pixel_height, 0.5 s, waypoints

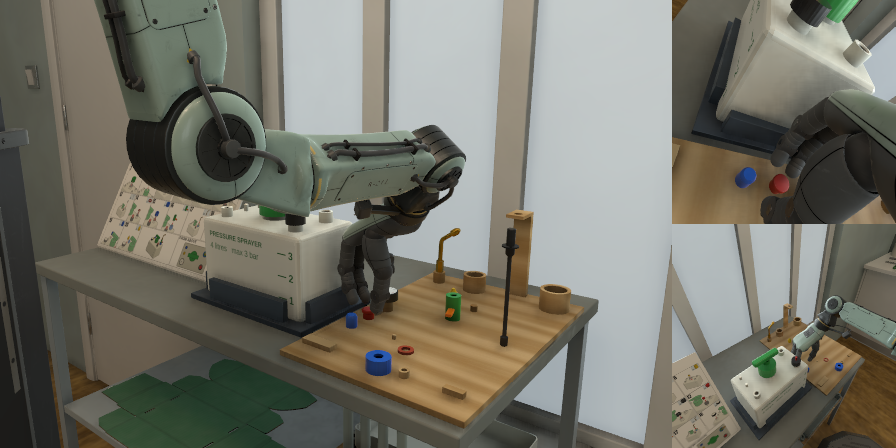R 47 334 856, 0 100 -1, -47 0 88, 32, tips 20 31 148, 31 82 150, 8 82 150, -13 48 80. Base. Camera 385, 0 24 97, 100 1 0

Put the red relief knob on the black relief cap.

R368298042500500499499t500500500i500500500m501500499r500500500 B500500500
